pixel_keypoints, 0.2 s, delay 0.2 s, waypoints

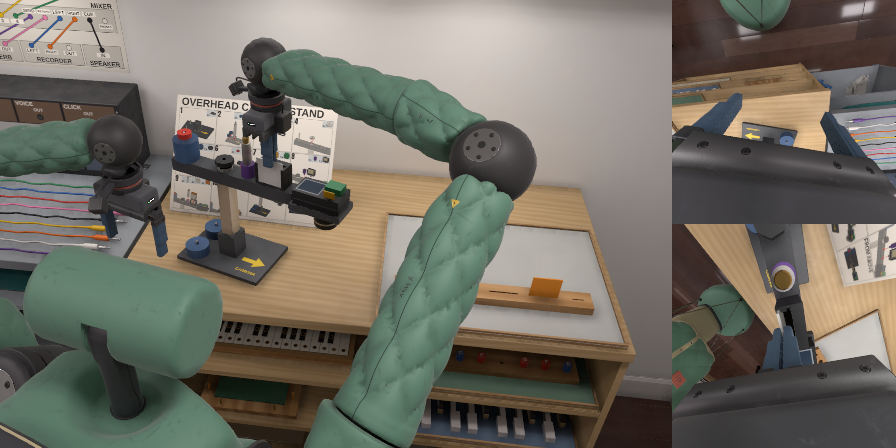R -135 -130 1287, -2 81 59, 45 -52 73, 2. L -373 29 1182, -2 81 59, -89 -28 36, 110. Base. Camera 966, 2 -81 -59

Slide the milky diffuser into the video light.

R431323500427410495438397505 L289441500275507500328537500
